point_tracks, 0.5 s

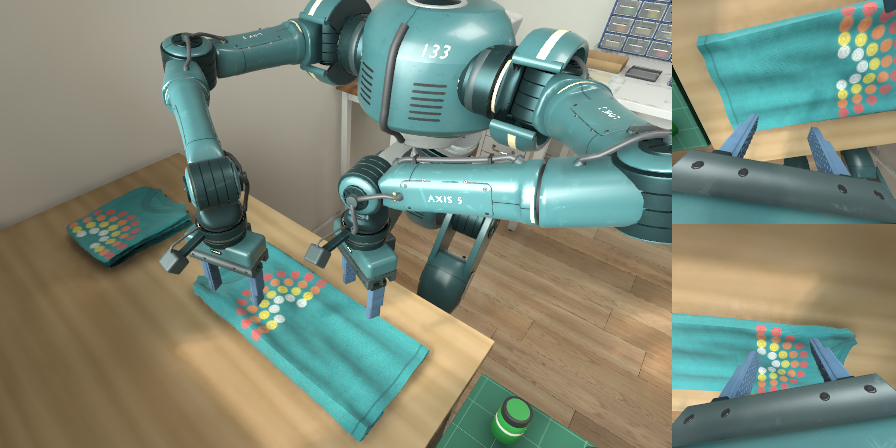R -162 106 662, -2 76 65, -92 -26 28, 70. L 40 110 655, -1 77 64, -43 -58 69, 70. Base. Camera 1390, 0 -77 -64
0: (223.4, 233.3, 0.584)
1: (259.2, 296.9, 0.649)
2: (212.1, 279.8, 0.675)
10: (363.5, 235.7, 0.579)
11: (347.1, 273.1, 0.686)
12: (373.6, 311.8, 0.624)
base: (0.000, 0.000, 0.000)

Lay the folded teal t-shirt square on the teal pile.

0: (239.4, 247.9, 0.579)
1: (270.9, 314.7, 0.637)
2: (229.2, 289.8, 0.674)
10: (347.7, 224.0, 0.616)
11: (329.4, 263.5, 0.719)
12: (363.7, 293.9, 0.666)
